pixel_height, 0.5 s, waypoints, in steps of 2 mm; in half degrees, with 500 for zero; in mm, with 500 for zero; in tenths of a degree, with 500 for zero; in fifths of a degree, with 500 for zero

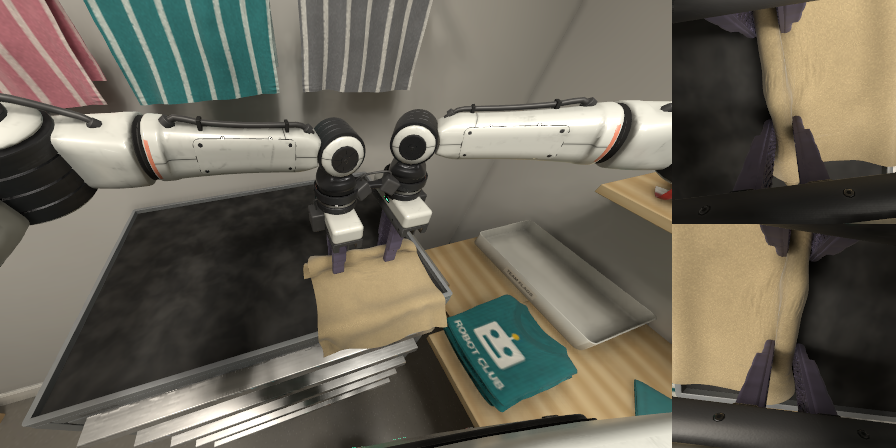R 113 398 314, 0 100 0, -27 0 96, 24. L 0 397 281, 0 100 0, 28 0 -96, 21. Base. Head -8 45. Camera 1374, 0 71 71, 100 0 0

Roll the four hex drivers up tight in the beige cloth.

R386245494500499500498 L335256495500500500498 B500500500 E500499
